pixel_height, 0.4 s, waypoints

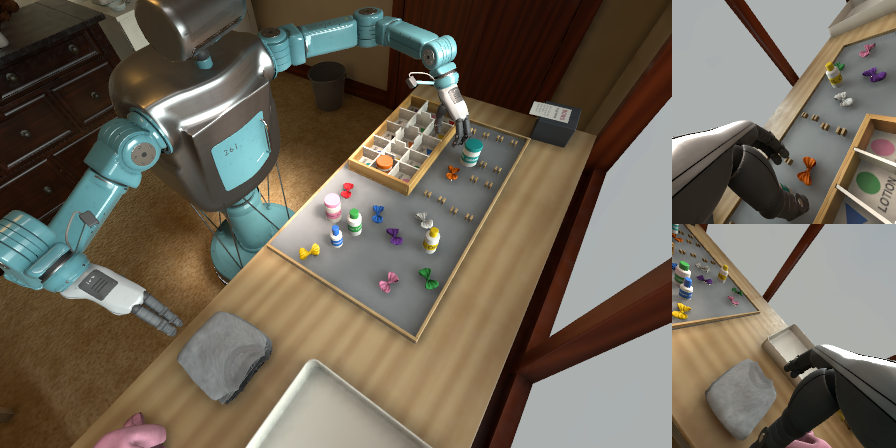R -377 551 218, 0 100 0, 90 0 -44, 96, tips 15 -12 123, 21 106 124, 4 106 125. L 282 633 760, -1 100 0, -56 0 83, 56, tips 15 -11 124, 21 -82 126, 4 -82 125. Base. Camera 763, -5 81 59, 100 7 0

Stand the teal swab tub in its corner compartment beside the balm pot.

R150311212t500500500 L478130129501489499501t500500500i500499500 B500500500
